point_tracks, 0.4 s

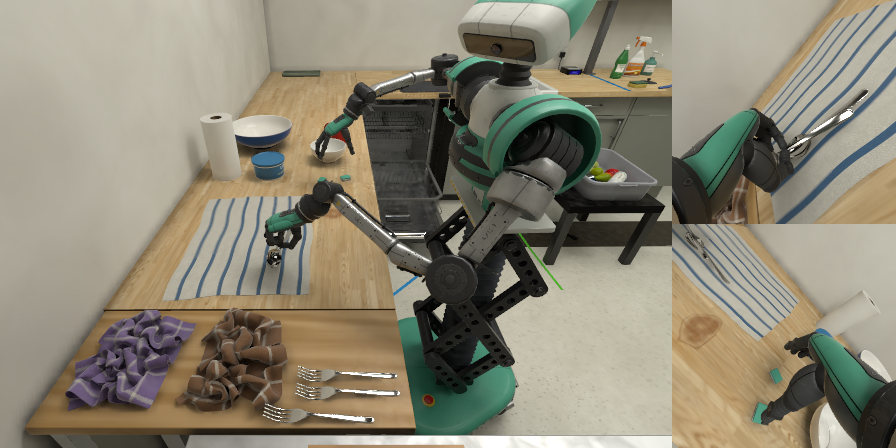R 1 -249 1262, 2 82 57, -97 16 -20, 96, tips 15 -12 123, 21 106 124, 4 106 125, -13 107 122, -28 104 102. L -148 65 940, -16 86 48, 97 22 -6, 0, tips 18 -37 107, 19 -51 107, 6 -45 65, -10 -42 58, -21 -41 52. Base. Camera 1557, -1 -82 -57
0: (334.8, 119.2, 1.193)
1: (351.0, 150.8, 1.273)
2: (319.3, 154.6, 1.250)
3: (0.015, -0.012, 0.123)
4: (0.021, 0.106, 0.124)
5: (0.004, 0.106, 0.125)
6: (-0.013, 0.107, 0.122)
7: (-0.028, 0.104, 0.102)
10: (283.0, 207.5, 0.882)
11: (282.4, 248.5, 0.939)
12: (275.1, 246.8, 0.941)
13: (0.018, -0.037, 0.107)
14: (0.019, -0.051, 0.107)
15: (0.006, -0.045, 0.065)
16: (-0.010, -0.042, 0.058)
17: (-0.021, -0.041, 0.052)
base: (0.000, 0.000, 0.000)

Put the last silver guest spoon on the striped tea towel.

10: (280.2, 203.2, 0.932)
11: (277.1, 242.9, 0.985)
12: (269.8, 241.7, 0.982)
13: (0.019, -0.042, 0.105)
14: (0.020, -0.049, 0.106)
15: (0.006, -0.044, 0.066)
16: (-0.010, -0.042, 0.057)
17: (-0.021, -0.040, 0.052)
